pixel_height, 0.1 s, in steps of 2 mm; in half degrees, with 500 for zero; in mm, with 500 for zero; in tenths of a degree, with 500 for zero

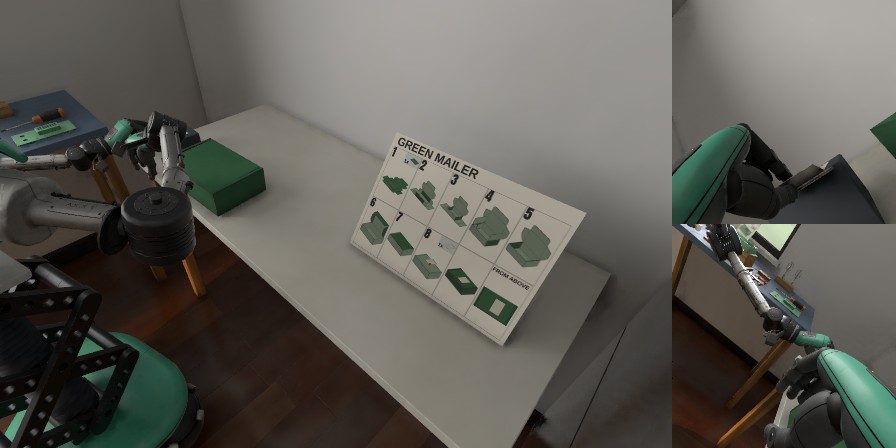R -492 532 810, -22 96 14, -76 -26 60, 36, tips 15 21 124, 21 72 126, 4 73 125, -12 73 122, -28 75 109. L -596 590 1100, 62 47 63, -33 88 -33, 0, tips 15 -38 125, 16 -52 126, 6 -44 74, -10 -41 66, -21 -39 59. Base. Camera 1477, 1 66 75, 100 -1 0

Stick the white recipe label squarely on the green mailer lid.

R144169472500500500499t500501500i501500500m500500500r500500500l500500500 L152134444t500496498i501506498m500500500r500500500l500500500
